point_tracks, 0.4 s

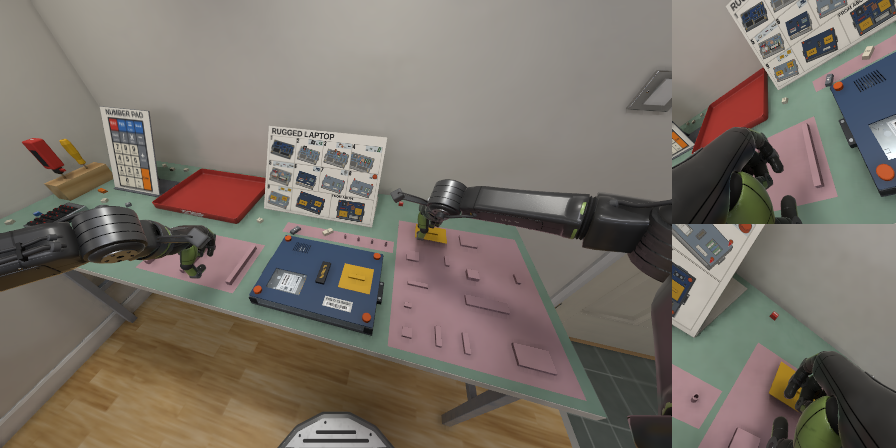R 251 26 674, 0 75 66, 32 -62 71, 11, tips 17 28 107, 17 66 108, 6 43 74, -10 40 66, -22 39 60. L -299 91 520, -1 75 66, 1 66 -75, 15, tips 17 -25 107, 18 -68 108, 6 -44 74, -10 -40 66, -21 -39 60. Base. Head 0 42. Camera 1323, 0 -74 -67
0: (429.7, 198.7, 0.595)
1: (418.1, 235.0, 0.663)
2: (418.7, 228.2, 0.685)
3: (0.017, 0.028, 0.107)
4: (0.017, 0.066, 0.108)
5: (0.006, 0.043, 0.074)
6: (-0.010, 0.040, 0.066)
7: (-0.022, 0.039, 0.060)
10: (183.1, 223.8, 0.440)
11: (202.8, 268.5, 0.507)
12: (209.2, 256.4, 0.533)
13: (0.017, -0.025, 0.107)
14: (0.018, -0.068, 0.108)
15: (0.006, -0.044, 0.074)
16: (-0.010, -0.040, 0.066)
17: (-0.021, -0.039, 0.060)
base: (0.000, 0.000, 0.000)
head: (0.000, 0.734)

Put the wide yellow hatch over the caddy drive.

0: (446.9, 192.9, 0.645)
1: (434.9, 227.3, 0.712)
2: (434.9, 221.3, 0.734)
4: (0.018, 0.065, 0.108)
6: (-0.010, 0.041, 0.066)
7: (-0.021, 0.039, 0.059)
10: (183.1, 223.8, 0.441)
11: (202.8, 268.6, 0.507)
12: (209.3, 256.3, 0.534)
13: (0.018, -0.026, 0.107)
15: (0.007, -0.044, 0.075)
16: (-0.010, -0.040, 0.065)
